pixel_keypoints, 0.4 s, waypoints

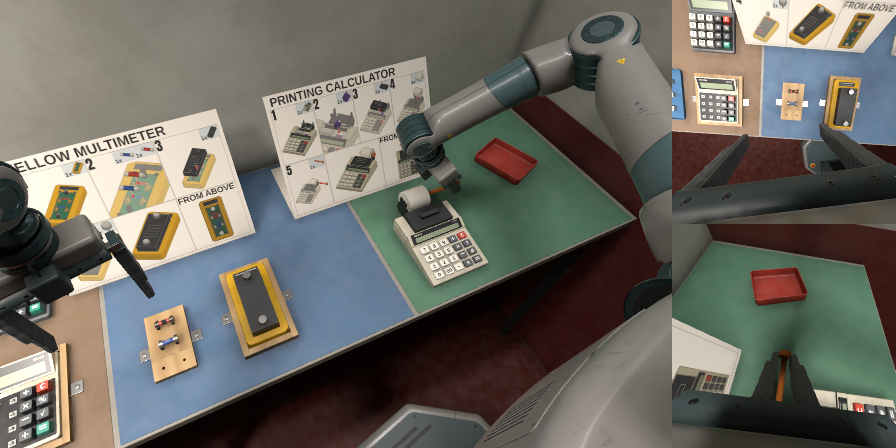R 298 -101 1011, 52 31 80, 41 73 -54, 20. L -342 130 570, -1 60 80, 80 -47 37, 128. Base. Camera 792, 1 -60 -80

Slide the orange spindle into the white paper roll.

R596414500608439495613447506 L218570500314592500210677500 B500500500
